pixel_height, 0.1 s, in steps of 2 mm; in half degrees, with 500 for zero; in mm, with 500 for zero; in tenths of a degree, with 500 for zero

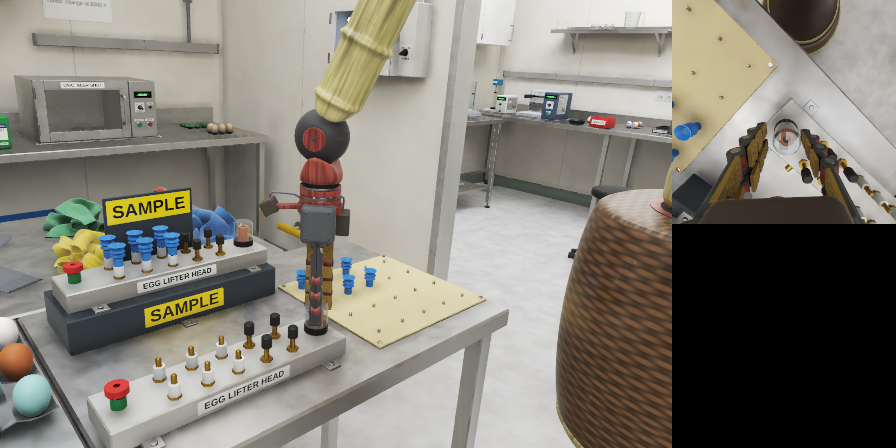R -13 390 772, 1 100 0, -5 0 -100, 48. Base. Camera 1319, 1 31 95, 100 -5 0

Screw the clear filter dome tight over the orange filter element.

R316304465500500500502
